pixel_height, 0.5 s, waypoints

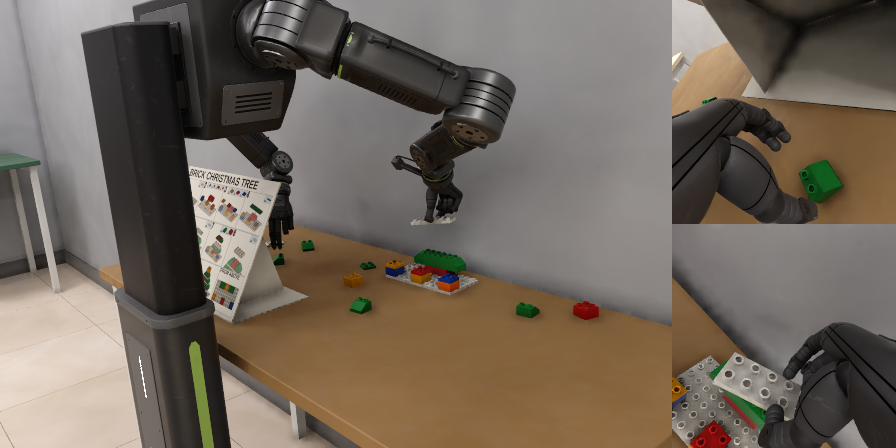R 190 368 1371, -18 98 8, 58 4 82, 17, tips 13 18 92, 14 57 92, 6 38 52, -8 36 47, -18 35 42. L -186 445 1581, 0 100 0, -6 0 100, 56, tips 12 -5 104, 20 -74 105, 6 -74 106, -9 -34 56, -18 -33 50. Base. Camera 506, -2 25 97, 100 8 0

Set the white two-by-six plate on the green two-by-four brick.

R434242078505524508485t500508495i502488494m500500500r500500500l501499501 L276240061501500500501t500501500i500500500m500501500r500500500l500500500 B500500500
